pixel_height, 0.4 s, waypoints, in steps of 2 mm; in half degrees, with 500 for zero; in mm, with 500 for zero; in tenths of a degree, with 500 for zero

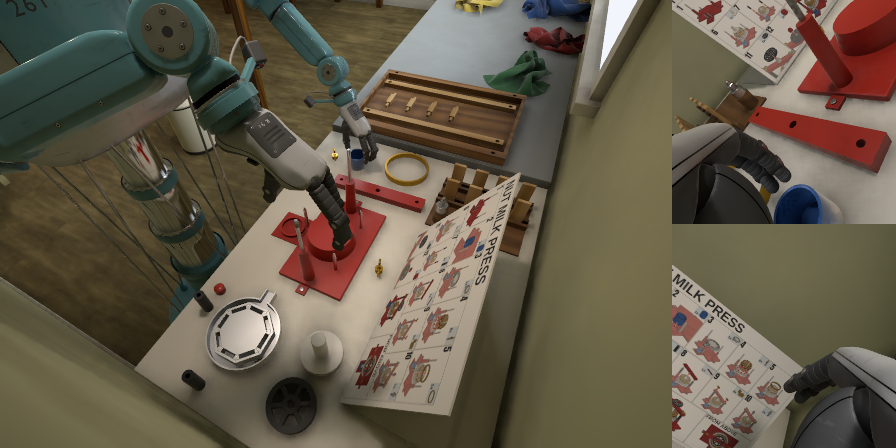R -60 330 284, 0 100 0, 81 0 -59, 96, tips 15 -12 123, 21 106 124, 4 106 125. L 19 652 782, 0 100 0, -65 -1 76, 65, tips 15 -7 124, 21 -87 126, 4 -87 125. Base. Camera 1482, -5 78 63, 100 6 0

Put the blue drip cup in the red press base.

R303213576 L357156406500500500499t500500500i500500500m500500500
